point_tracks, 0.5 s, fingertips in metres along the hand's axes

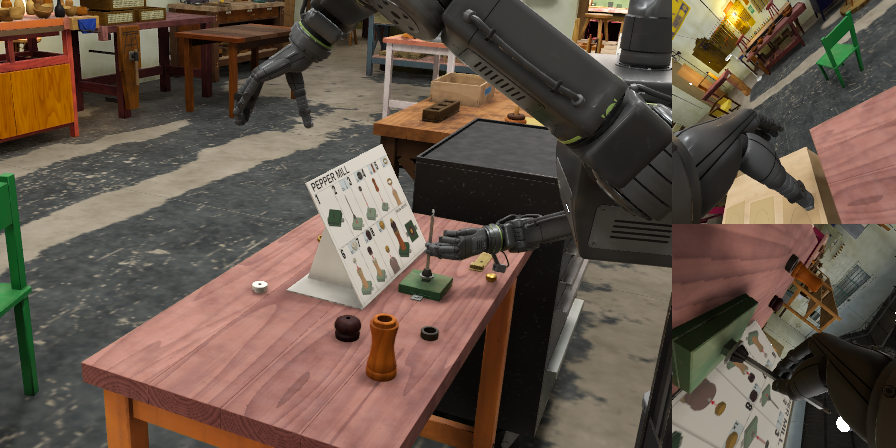R 206 51 1609, -91 -6 40, -40 25 -88, 0, tips 12 33 104, 19 45 106, 5 46 105, -9 36 47, -18 35 43. L -91 -157 1111, -4 94 34, 98 10 -15, 81, tips 13 10 103, 18 -89 104, 3 -90 105, -11 -90 102, -24 -88 86. Base. Camera 690, 4 -94 -34
0: (485.1, 250.8, 1.561)
1: (431.4, 245.2, 1.618)
2: (428.7, 247.9, 1.600)
3 thumb: (0.012, 0.033, 0.104)
4 index: (0.019, 0.045, 0.106)
5 middle: (0.005, 0.046, 0.105)
6 ring: (-0.009, 0.036, 0.047)
7 little: (-0.018, 0.035, 0.043)
10: (275.4, 36.1, 1.070)
11: (307.4, 120.8, 1.103)
12: (242.1, 115.8, 1.118)
13 thumb: (0.013, 0.010, 0.103)
14 index: (0.018, -0.089, 0.104)
15 middle: (0.003, -0.090, 0.105)
16 ring: (-0.011, -0.090, 0.102)
17 little: (-0.024, -0.088, 0.086)
base: (0.000, 0.000, 0.000)

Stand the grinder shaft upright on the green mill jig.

0: (484.3, 255.8, 1.565)
1: (430.7, 250.2, 1.622)
2: (428.0, 252.8, 1.604)
3 thumb: (0.015, 0.053, 0.096)
4 index: (0.017, 0.034, 0.101)
5 middle: (0.004, 0.037, 0.100)
6 ring: (-0.009, 0.035, 0.047)
10: (275.4, 36.1, 1.070)
11: (307.3, 120.9, 1.103)
12: (242.1, 115.8, 1.118)
